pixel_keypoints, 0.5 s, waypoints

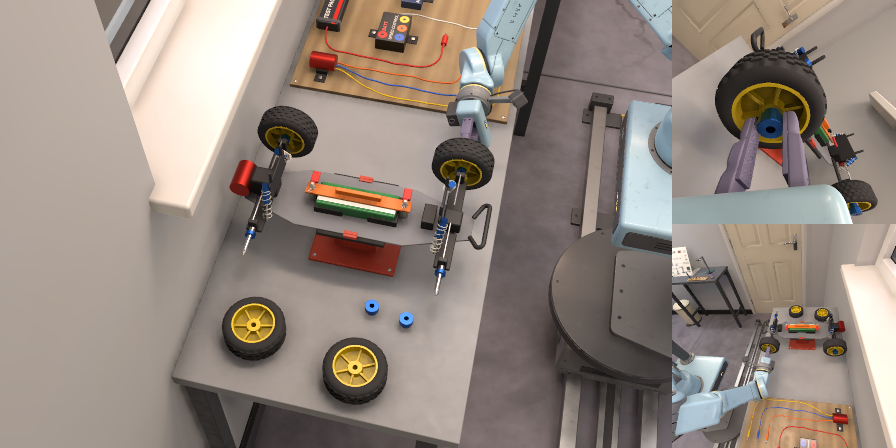R 231 -142 1487, -24 81 -54, -34 -59 -73, 24. Base. Camera 1301, -2 -55 -83

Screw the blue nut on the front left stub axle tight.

R632312505631389495613381517 B500500500
